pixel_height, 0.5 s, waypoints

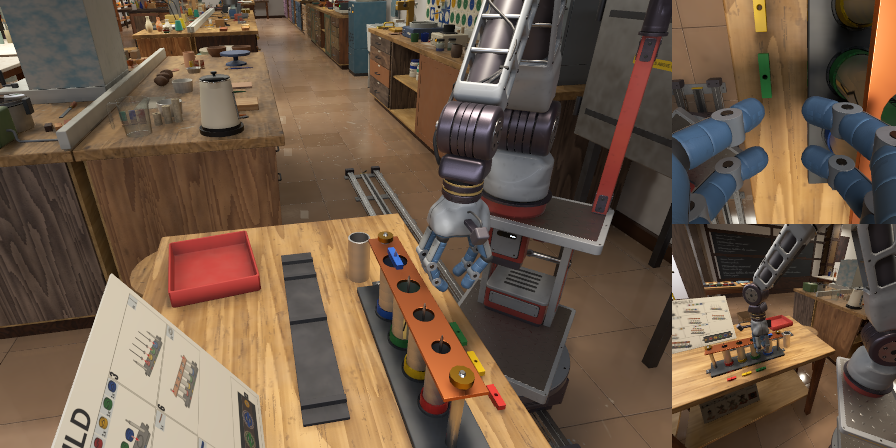R 186 444 616, 0 100 0, -99 0 -15, 23, tips 18 -20 146, 18 20 147, -18 20 146, -18 -19 146. Base. Camera 572, -1 48 88, 100 2 0

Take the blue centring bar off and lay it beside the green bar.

R405239176501501500501t500500500i500500500m500500500r500500500 B500500500
